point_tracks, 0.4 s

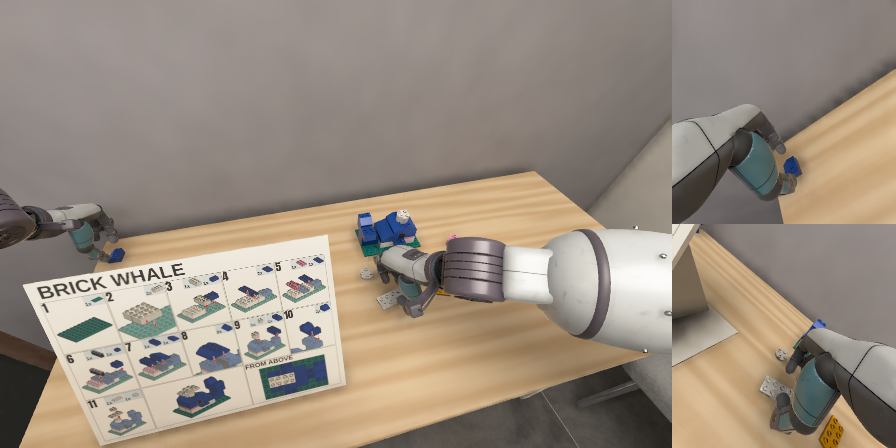R 131 153 630, 0 70 72, -44 -64 63, 22, tips 24 28 133, 25 88 135, 8 54 93. L -574 57 702, -1 68 73, 20 71 -67, 22, tips 22 -28 153, 23 -88 154, 9 -54 93. Base. Head 11 46. Camera 595, 0 -69 -72
0: (402.1, 258.5, 0.544)
1: (398.4, 298.4, 0.617)
2: (387.7, 283.4, 0.643)
3: (0.024, 0.028, 0.133)
4: (0.025, 0.088, 0.135)
5: (0.008, 0.054, 0.093)
10: (74.0, 211.4, 0.614)
11: (103.2, 252.2, 0.687)
12: (109.1, 239.2, 0.716)
13: (0.022, -0.028, 0.153)
14: (0.023, -0.088, 0.154)
15: (0.009, -0.054, 0.093)
base: (0.000, 0.000, 0.000)
head: (0.189, 0.807)

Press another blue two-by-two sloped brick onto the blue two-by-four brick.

0: (402.1, 258.5, 0.544)
1: (398.4, 298.3, 0.617)
2: (387.7, 283.4, 0.643)
4: (0.025, 0.088, 0.136)
10: (81.2, 219.0, 0.633)
11: (108.9, 258.0, 0.706)
12: (114.5, 245.0, 0.734)
13: (0.021, -0.029, 0.153)
15: (0.009, -0.054, 0.092)
head: (0.186, 0.808)
